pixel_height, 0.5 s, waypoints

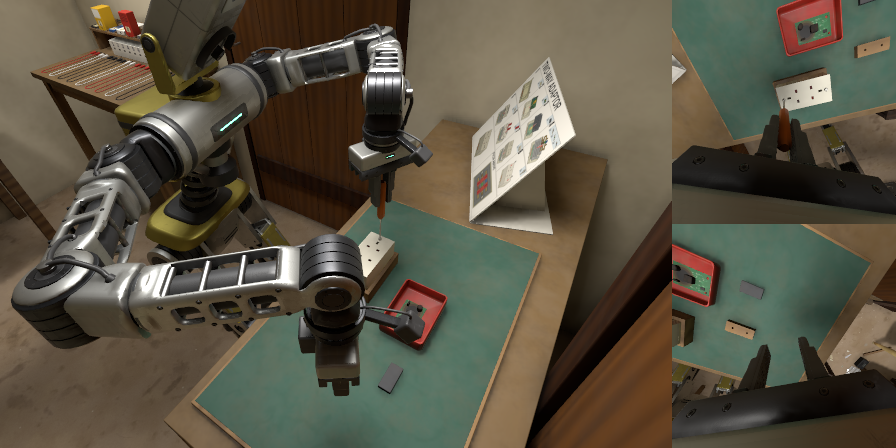R -19 503 245, 0 100 0, 2 0 -100, 40. L 63 468 572, 1 100 0, -89 1 -46, 15. Base. Camera 668, -3 68 73, 100 5 0

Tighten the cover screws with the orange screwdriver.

R340369165 L381197198500521501485 B500500500
